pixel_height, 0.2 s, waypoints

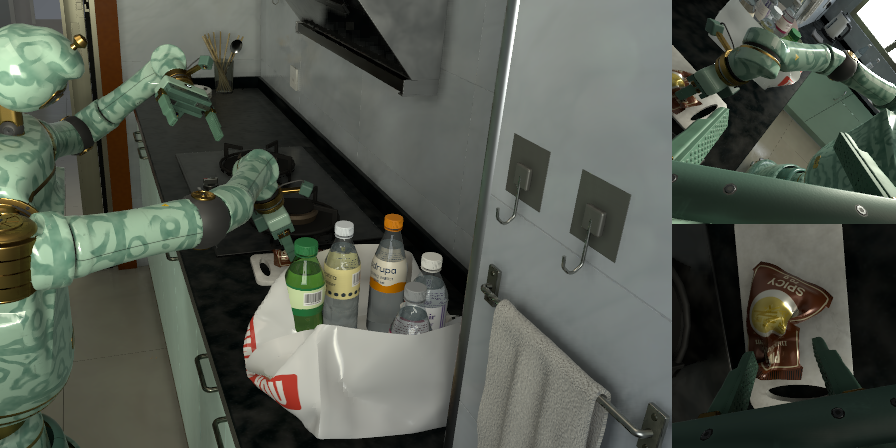R -72 674 1368, 31 92 25, 36 13 -92, 58. L -275 428 1421, 42 45 -79, -68 -43 -60, 110. Camera 729, 2 41 91, 100 -5 0

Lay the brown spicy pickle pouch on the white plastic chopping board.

R285231096510499495500 L195126301500500500500
